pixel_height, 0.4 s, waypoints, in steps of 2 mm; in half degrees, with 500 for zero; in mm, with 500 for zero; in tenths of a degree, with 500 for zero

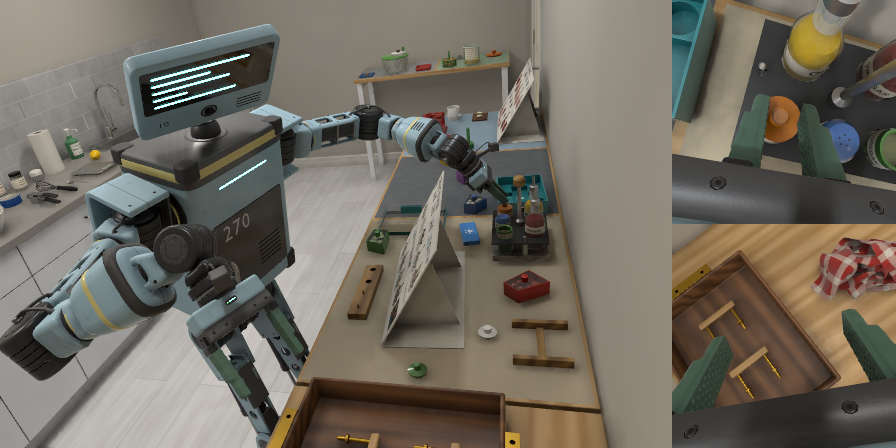R -181 484 544, 46 77 -44, -68 -1 -73, 90. L 381 698 1376, 62 77 -15, -24 0 -97, 25. Base. Camera 1682, -8 45 89, 98 17 0

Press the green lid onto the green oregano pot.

R268366599499500498500 L489174533501501501511 B500500500
